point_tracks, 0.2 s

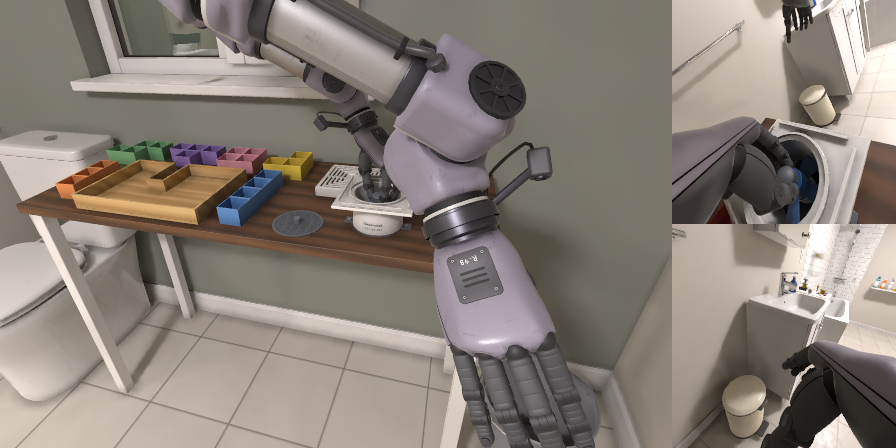R 180 133 339, 46 78 41, -11 51 -85, 96, tips 15 -12 123, 26 105 124, 5 106 125, -16 106 122, -40 102 103. L 87 -58 794, 4 86 51, -66 -37 65, 18, tips 15 -29 124, 22 -62 126, 5 -63 125, -12 -43 56, -28 -40 51. Base. Camera 427, -3 -86 -51
0: (500.0, 274.6, 0.289)
1: (519.3, 325.4, 0.388)
2: (565.8, 439.2, 0.289)
3: (0.015, -0.012, 0.123)
4: (0.026, 0.105, 0.124)
5: (0.005, 0.106, 0.125)
6: (-0.016, 0.106, 0.122)
7: (-0.040, 0.102, 0.103)
10: (378.3, 138.6, 0.732)
11: (370.3, 192.0, 0.806)
12: (383.8, 197.9, 0.781)
13: (0.015, -0.029, 0.124)
14: (0.022, -0.062, 0.126)
15: (0.005, -0.063, 0.125)
16: (-0.012, -0.043, 0.056)
17: (-0.028, -0.040, 0.051)
base: (0.000, 0.000, 0.000)

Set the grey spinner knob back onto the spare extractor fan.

0: (499.7, 274.7, 0.289)
1: (519.0, 325.4, 0.388)
2: (565.4, 439.3, 0.289)
10: (377.5, 139.3, 0.734)
11: (374.2, 193.2, 0.805)
12: (377.9, 197.9, 0.786)
13: (0.017, -0.050, 0.117)
14: (0.021, -0.047, 0.121)
15: (0.005, -0.054, 0.122)
17: (-0.027, -0.040, 0.051)
